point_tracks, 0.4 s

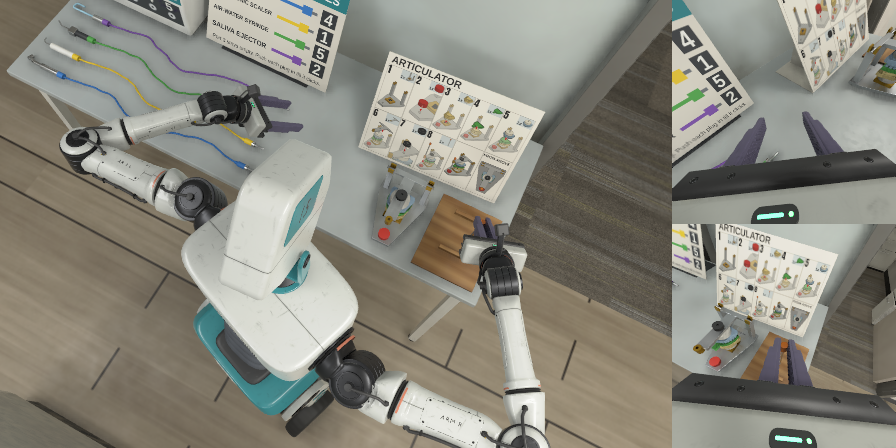R 344 -2 1301, 8 -45 89, 99 16 -1, 13. L -121 -293 1501, 66 -7 75, 43 85 -31, 68. Base. Camera 1426, 5 -36 -93
0: (489.7, 247.3, 1.194)
1: (474.4, 221.2, 1.301)
2: (488.2, 223.5, 1.301)
10: (256.5, 111.2, 1.411)
11: (297.1, 128.0, 1.488)
12: (283.9, 102.2, 1.515)
base: (0.000, 0.000, 0.000)

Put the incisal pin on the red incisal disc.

0: (456.2, 233.8, 1.174)
1: (438.1, 209.4, 1.280)
2: (446.6, 209.1, 1.281)
10: (256.6, 111.2, 1.411)
11: (297.2, 127.9, 1.488)
12: (283.9, 102.2, 1.515)
